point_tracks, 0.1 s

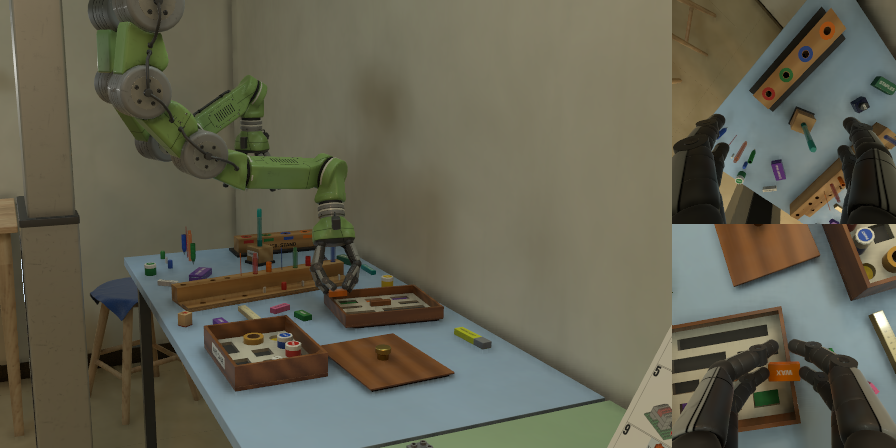R 4 133 1712, 9 98 -20, -99 6 -13, 9, tips 18 -13 147, 18 12 147, -18 25 149, -18 -26 149. L -233 -112 2196, -1 98 22, 91 9 -40, 126, tips 18 74 147, 18 -74 147, -18 -74 147, -18 74 147. Base. Camera 572, 1 -98 -21
0: (332.0, 230.1, 1.735)
1: (343.7, 283.6, 1.714)
2: (330.2, 284.6, 1.710)
3: (0.018, -0.013, 0.147)
4: (0.018, 0.012, 0.147)
5: (-0.018, 0.025, 0.149)
6: (-0.018, -0.026, 0.149)
10: (250.5, 139.8, 2.170)
11: (274.3, 184.8, 2.167)
12: (228.8, 180.9, 2.226)
13: (0.018, 0.074, 0.147)
14: (0.018, -0.074, 0.147)
15: (-0.018, -0.074, 0.147)
16: (-0.018, 0.074, 0.147)
base: (0.000, 0.000, 0.000)

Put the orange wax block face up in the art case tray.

0: (350.4, 226.9, 1.777)
1: (365.6, 278.1, 1.753)
2: (352.7, 279.8, 1.747)
4: (0.018, 0.013, 0.147)
5: (-0.018, 0.013, 0.146)
6: (-0.018, -0.014, 0.146)
10: (250.5, 139.9, 2.170)
11: (274.3, 184.9, 2.167)
12: (228.8, 181.0, 2.226)
